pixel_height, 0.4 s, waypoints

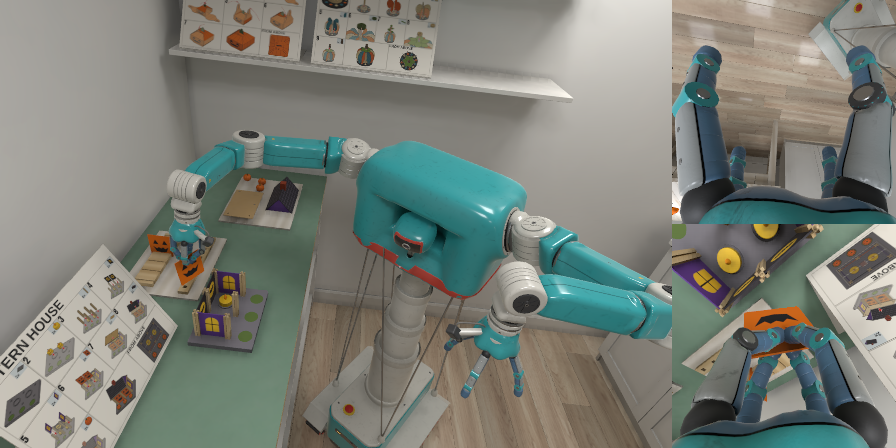R -316 737 833, -8 99 -7, -99 -8 -7, 0, tips 0 -7 123, 8 0 122, 0 7 123, -7 0 123. L 352 669 504, 0 100 0, -76 0 65, 126, tips 0 73 123, 73 0 123, 0 -73 123, -73 0 123. Base. Camera 934, 6 58 82, 100 -10 0

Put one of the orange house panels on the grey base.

R214261233498448495499t500513492i482500488m500480487r521500486 L481367265500500500500 B500500500
